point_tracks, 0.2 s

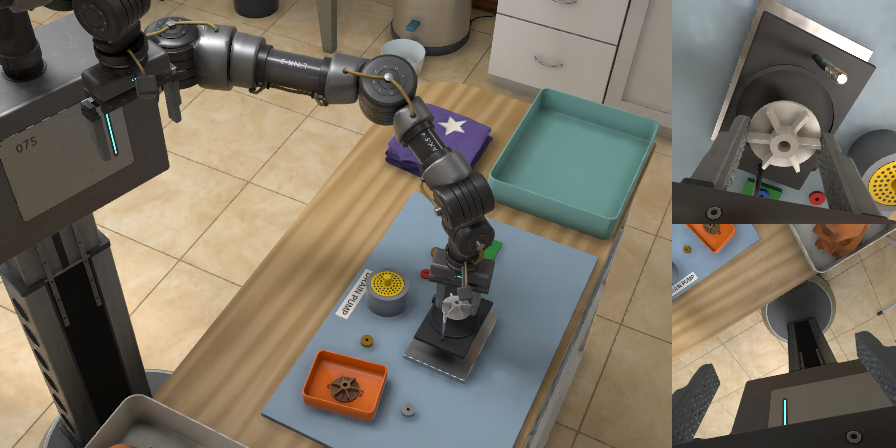R -279 -132 1254, 0 70 72, -73 50 -47, 110. L 231 153 1686, 1 70 72, -96 -21 21, 54. Base. Camera 2281, -1 -70 -72
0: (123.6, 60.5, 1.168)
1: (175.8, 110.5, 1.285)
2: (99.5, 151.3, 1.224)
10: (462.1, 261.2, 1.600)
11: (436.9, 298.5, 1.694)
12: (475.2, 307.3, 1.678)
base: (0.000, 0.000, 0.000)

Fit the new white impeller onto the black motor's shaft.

0: (123.4, 60.5, 1.168)
1: (175.6, 110.5, 1.285)
2: (99.2, 151.3, 1.224)
10: (461.3, 263.3, 1.605)
11: (438.7, 301.0, 1.698)
12: (472.0, 308.7, 1.684)
